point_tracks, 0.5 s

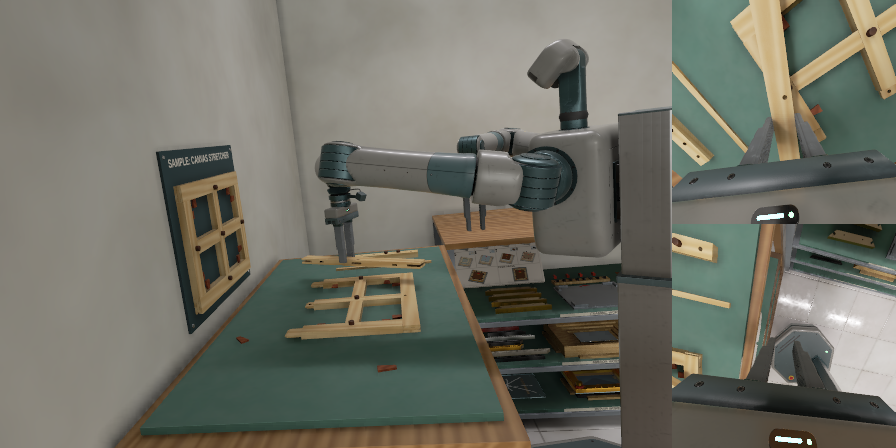R 457 8 1602, 11 98 18, 99 -11 -5, 33. L 35 105 1558, 12 98 17, -52 21 -83, 39. Base. Camera 1314, -12 -98 -17
0: (472.5, 189.3, 1.581)
1: (466.6, 226.4, 1.604)
2: (483.0, 224.7, 1.601)
10: (341.6, 219.1, 1.538)
11: (341.2, 258.5, 1.534)
12: (350.6, 253.6, 1.583)
base: (0.000, 0.000, 0.000)

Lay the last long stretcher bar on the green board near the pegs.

0: (472.6, 189.2, 1.582)
1: (466.8, 226.4, 1.604)
2: (483.1, 224.7, 1.601)
10: (364.4, 218.8, 1.646)
11: (368.2, 254.1, 1.656)
12: (368.5, 252.6, 1.676)
